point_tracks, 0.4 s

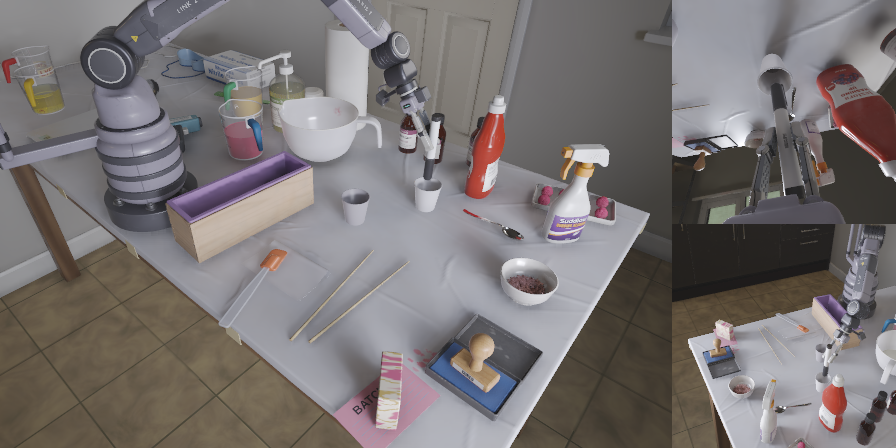R 199 -177 995, 46 85 28, 56 -52 65, 17. Camera 633, 0 -79 -61
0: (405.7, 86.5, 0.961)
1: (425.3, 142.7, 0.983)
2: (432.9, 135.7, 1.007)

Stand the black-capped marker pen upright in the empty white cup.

0: (404.5, 111.1, 0.990)
1: (425.2, 163.5, 1.017)
2: (429.3, 159.5, 1.030)
